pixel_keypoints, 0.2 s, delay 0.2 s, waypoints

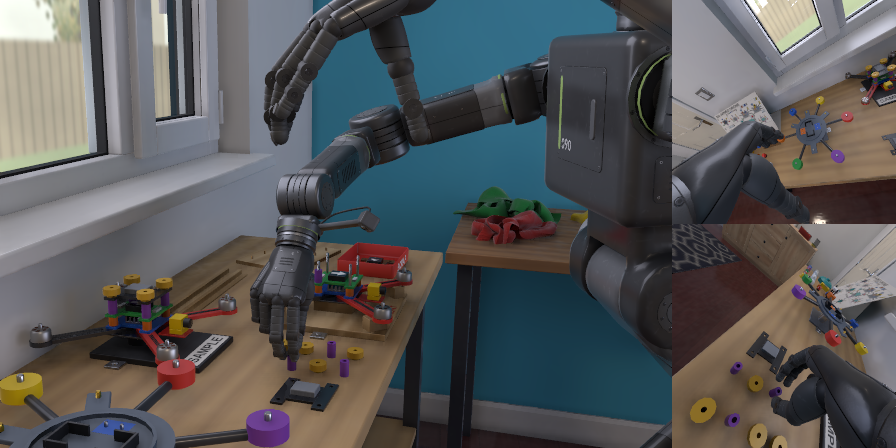R -61 172 994, -2 97 23, -26 22 -94, 21, tips 15 29 124, 24 65 125, 6 65 125, -10 41 66, -22 39 59. L 12 -81 592, -1 97 23, 100 0 8, 96, tips 15 12 123, 21 -106 124, 4 -106 125, -13 -107 122, -28 -104 102. Camera 1194, 2 -97 -23

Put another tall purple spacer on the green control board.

R456574503461685505451704501t500499500i500500501m500500501r500500500l500500500 L516137500581356500445354500
